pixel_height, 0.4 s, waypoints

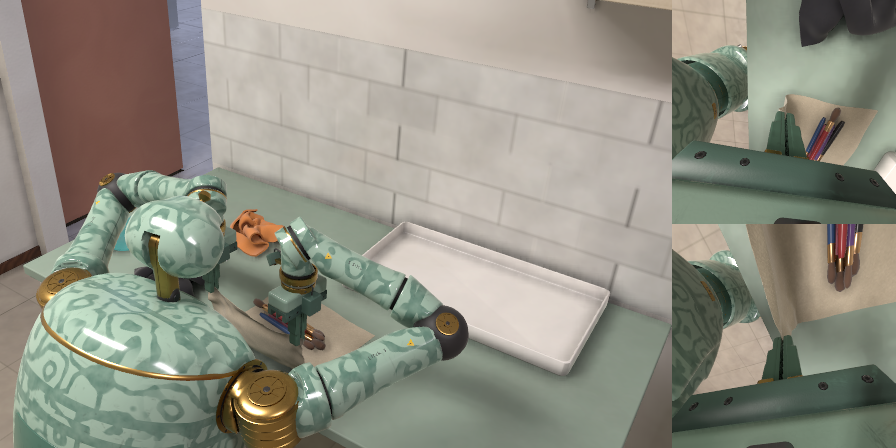R -54 845 1025, -2 100 -3, 66 3 75, 2. L -242 845 1191, -2 100 -1, 65 2 76, 2. Base. Camera 972, 1 50 87, 100 -2 0

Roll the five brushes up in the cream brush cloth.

R288358085493500506498 L205304085493501506499 B500500500
